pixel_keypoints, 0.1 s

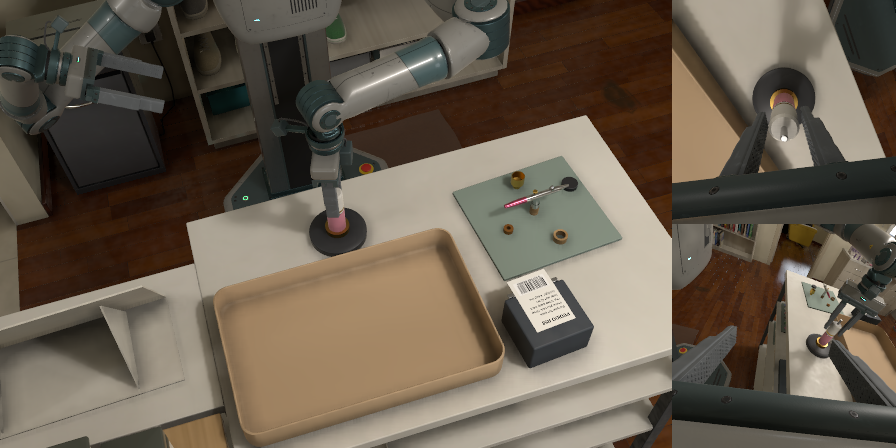R -352 -267 1536, 93 15 34, 18 62 -77, 128. L -4 -46 1541, 8 60 80, 9 -80 59, 46. Base. Camera 2189, -8 -60 -80

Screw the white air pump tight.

R259277500 L492403500489447499506480501 B500500500
